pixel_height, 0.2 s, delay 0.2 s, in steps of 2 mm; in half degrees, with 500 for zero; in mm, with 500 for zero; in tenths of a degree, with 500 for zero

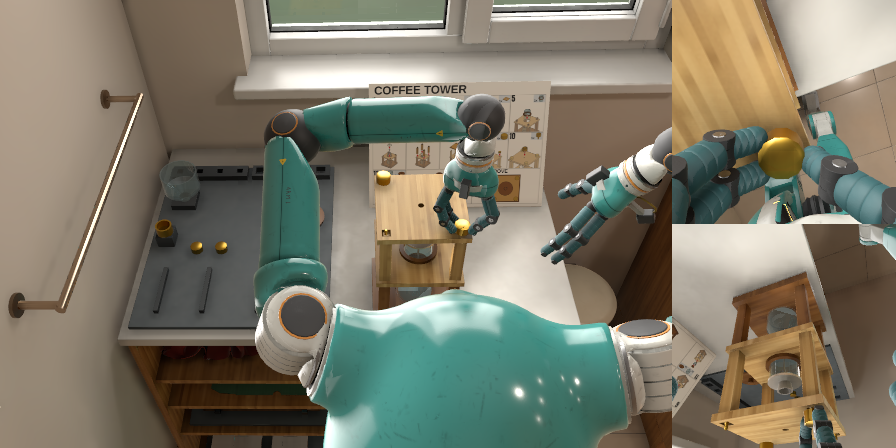R 355 838 763, -51 84 19, -35 0 -94, 126, tips 0 -75 146, 12 74 147, -12 74 147. L 195 864 785, -1 100 -2, 91 0 -42, 18, tips 0 18 145, 12 -18 147, -12 -16 146. Base. Camera 1971, -3 74 68, 100 4 0

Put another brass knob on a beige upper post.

R559221566 L462224553500606500485t500487495i500512496m500509497 B500500500
